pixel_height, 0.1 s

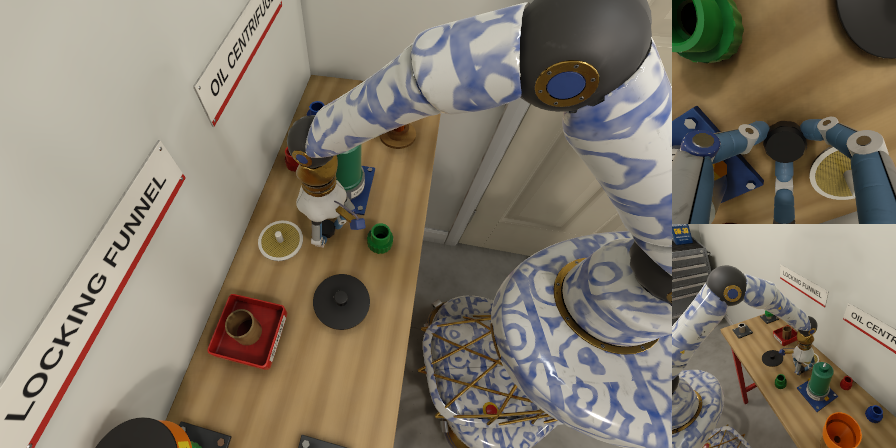R -57 639 366, 0 100 0, -96 0 -27, 33, tips 0 -24 146, 23 13 146, -20 12 146. Base. Camera 665, -5 86 50, 100 6 0

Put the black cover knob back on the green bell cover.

R324217062501489500485t500514494i483490492m516490492 B500500500
